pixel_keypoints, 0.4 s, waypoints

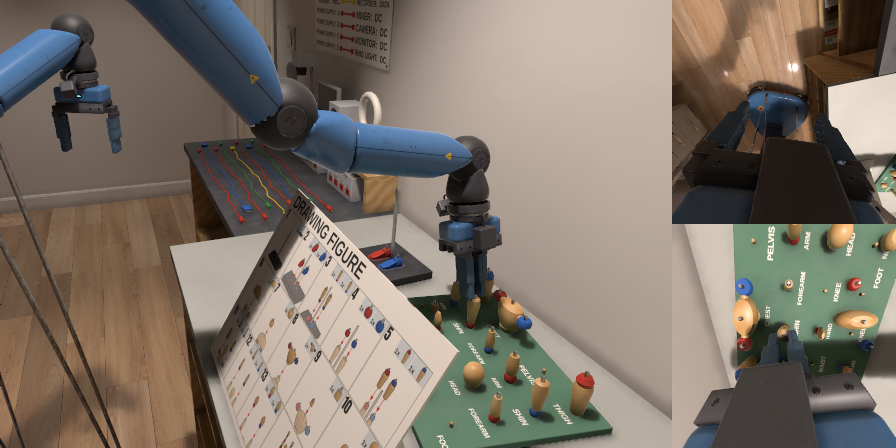R 234 112 892, 9 98 18, -89 16 -42, 14. L -515 -165 1099, -3 91 41, 100 3 0, 94. Base. Camera 1325, 3 -91 -41

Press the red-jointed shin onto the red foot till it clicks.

R631493500639594496630597503 L247295500 B500500500
